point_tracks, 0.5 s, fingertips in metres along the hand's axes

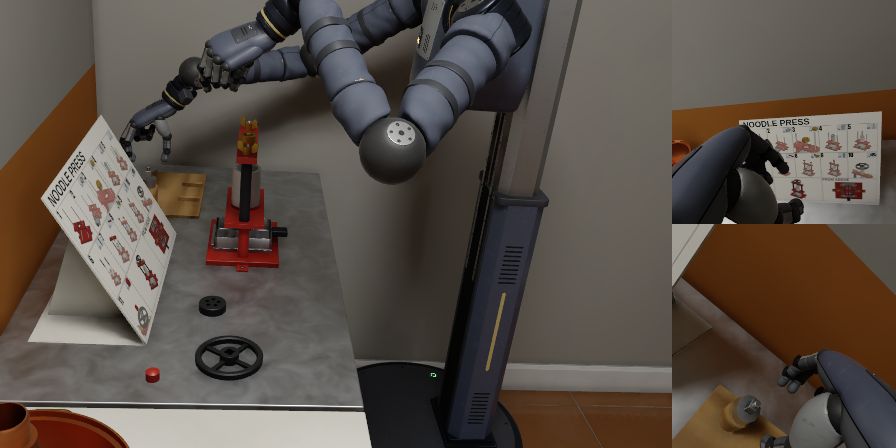R -435 -158 1689, -9 90 42, -98 -1 -19, 55, tips 15 12 124, 23 82 125, 6 82 125, -10 40 66, -22 39 60. L -196 -238 1248, -28 64 71, 88 -12 45, 18, tips 15 -24 124, 15 -70 125, 6 -43 74, -10 -40 66, -22 -39 59. Base. Camera 738, 9 -90 -42
0: (146.4, 104.5, 1.638)
1: (163.8, 155.3, 1.696)
2: (130.3, 154.3, 1.682)
3 thumb: (0.015, 0.012, 0.124)
4 index: (0.023, 0.082, 0.125)
5 middle: (0.006, 0.082, 0.125)
6 ring: (-0.010, 0.040, 0.066)
7 little: (-0.022, 0.039, 0.060)
10: (232.8, 25.5, 1.162)
11: (230.7, 83.7, 1.256)
12: (209.6, 84.5, 1.239)
13 thumb: (0.015, -0.024, 0.124)
14 index: (0.015, -0.070, 0.125)
15 middle: (0.006, -0.043, 0.074)
16 ring: (-0.010, -0.040, 0.066)
17 little: (-0.022, -0.039, 0.059)
base: (0.000, 0.000, 0.000)

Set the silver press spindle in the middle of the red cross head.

0: (146.6, 114.2, 1.638)
1: (161.3, 164.6, 1.694)
2: (133.1, 163.7, 1.682)
3 thumb: (0.016, 0.022, 0.123)
4 index: (0.023, 0.078, 0.125)
5 middle: (0.006, 0.078, 0.125)
6 ring: (-0.010, 0.040, 0.065)
7 little: (-0.022, 0.039, 0.059)
10: (233.0, 25.5, 1.162)
11: (231.0, 83.8, 1.256)
12: (209.7, 84.5, 1.239)
17 little: (-0.021, -0.039, 0.059)
